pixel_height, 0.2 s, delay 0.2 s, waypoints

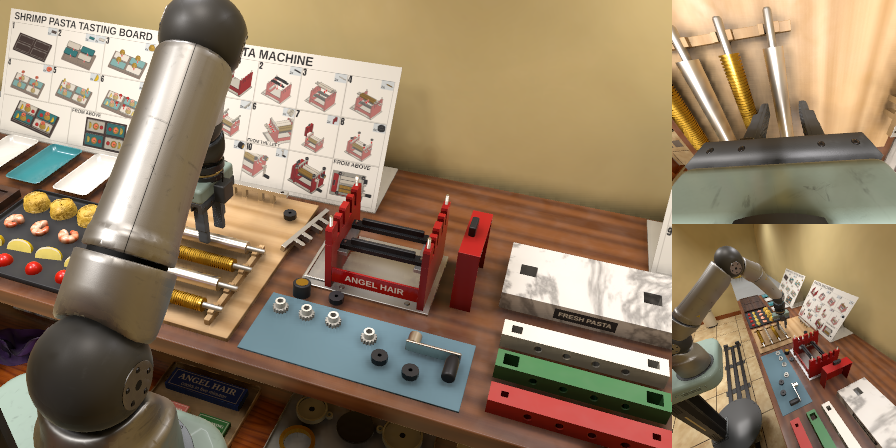R -221 728 985, 0 100 0, 39 0 92, 42. Base. Camera 777, 1 59 81, 100 -2 0

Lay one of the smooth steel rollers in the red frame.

R211234034500500500500 B500501500
